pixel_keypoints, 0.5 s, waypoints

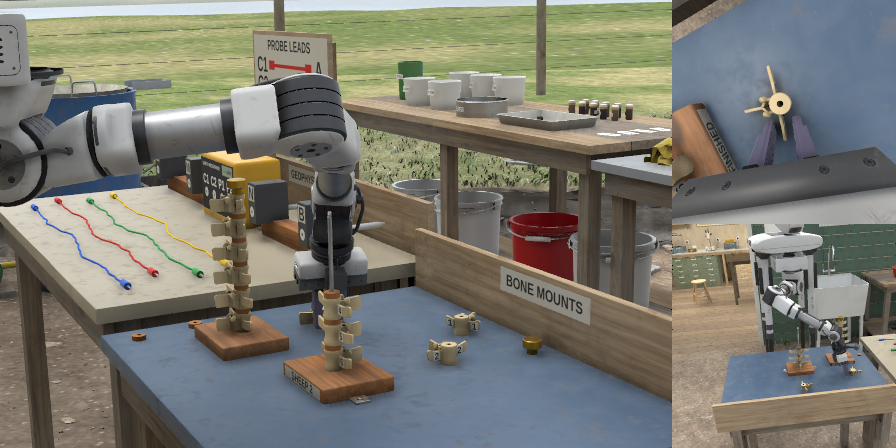R -13 157 1805, -4 89 46, 97 -7 23, 24. Base. Camera 546, -3 -98 -21

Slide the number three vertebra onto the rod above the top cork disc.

R494546500485641502497639498 B500500500
